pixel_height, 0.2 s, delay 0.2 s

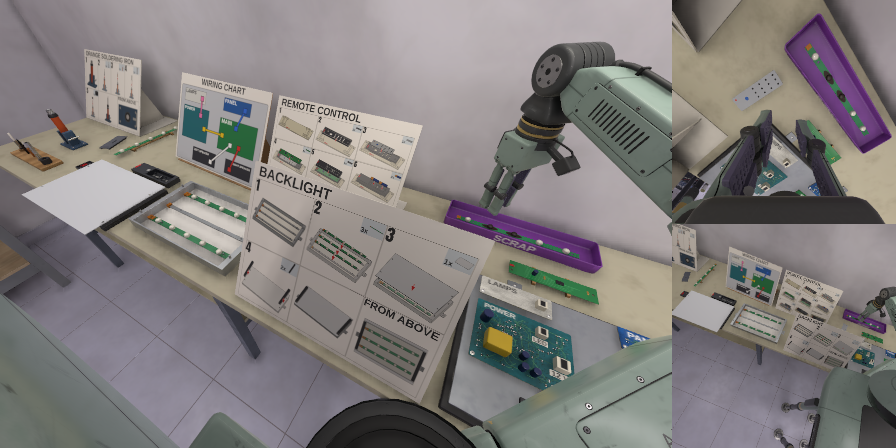R 346 351 434, 1 100 1, 94 -2 34, 30. Base. Camera 526, 0 70 72, 100 0 0

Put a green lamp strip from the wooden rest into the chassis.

R458199196500560502500 B500500500
